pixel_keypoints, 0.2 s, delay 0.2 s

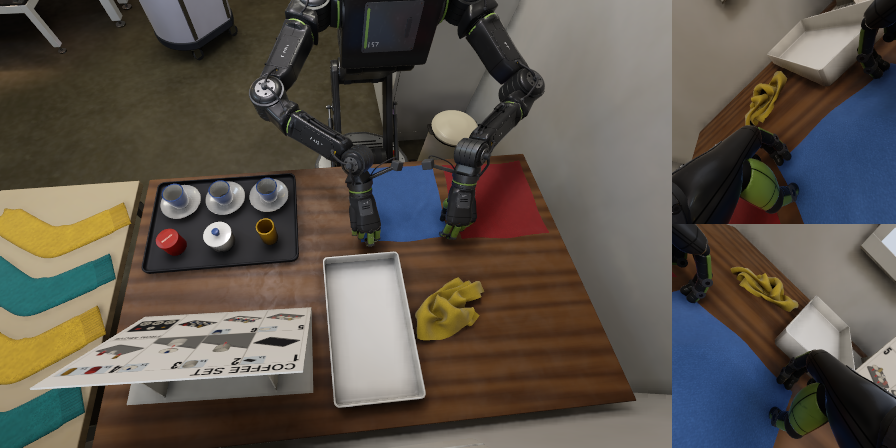R 90 21 869, 0 45 89, 23 87 -44, 32, tips 15 23 124, 24 71 125, 6 71 125, -10 40 66, -22 39 59. L 312 4 879, 0 44 90, 5 -90 44, 32, tips 15 -23 124, 23 -70 125, 6 -70 125, -10 -40 67, -21 -39 60. Base. Camera 802, 1 -44 -90

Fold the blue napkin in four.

R535480502529504496531516509t501518496i499490499m500491497r500500495l501501496 L621471502605491500607511504t500499500i501501500m501500500r500500500l500500500 B500500500
